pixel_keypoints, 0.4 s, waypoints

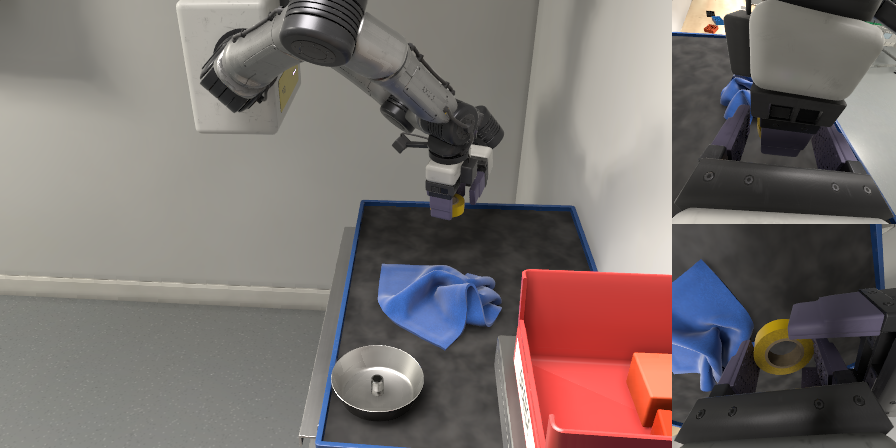R 208 -44 1225, 10 77 63, 45 -60 66, 62. L 217 -65 1238, -42 72 -55, -89 -21 41, 73. Base. Camera 1699, -4 -85 -52

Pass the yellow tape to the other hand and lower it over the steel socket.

R599413443592516448606479445 L641370527595423531651439525 B500500500
